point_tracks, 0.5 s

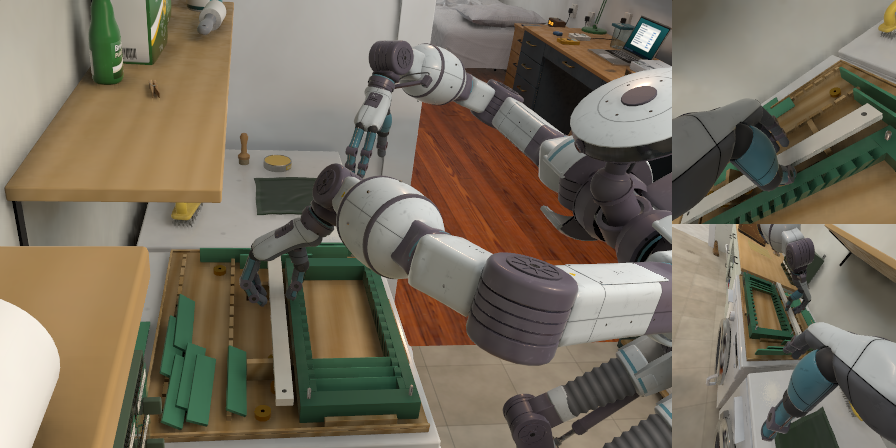R 81 -154 1608, -7 87 48, -47 40 -79, 119, tips 21 -14 152, 34 130 154, 9 130 155. L -116 131 1296, -5 88 47, 99 -2 14, 36, tips 22 -30 153, 30 -86 155, 6 -86 155. Base. Camera 825, 7 -87 -48
0: (373.5, 111.7, 1.550)
1: (380.4, 150.2, 1.663)
2: (355.7, 168.7, 1.553)
3: (0.021, -0.014, 0.152)
4: (0.034, 0.130, 0.154)
5: (0.009, 0.130, 0.155)
10: (275.6, 236.8, 1.240)
11: (289.7, 290.1, 1.300)
12: (260.8, 291.1, 1.292)
13: (0.022, -0.030, 0.153)
14: (0.030, -0.086, 0.155)
15: (0.006, -0.086, 0.155)
base: (0.000, 0.000, 0.000)

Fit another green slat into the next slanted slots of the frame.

0: (373.7, 111.7, 1.550)
1: (380.6, 150.3, 1.663)
2: (355.9, 168.8, 1.553)
10: (275.8, 224.1, 1.227)
11: (290.0, 278.5, 1.288)
12: (260.8, 279.5, 1.280)
14: (0.030, -0.087, 0.154)
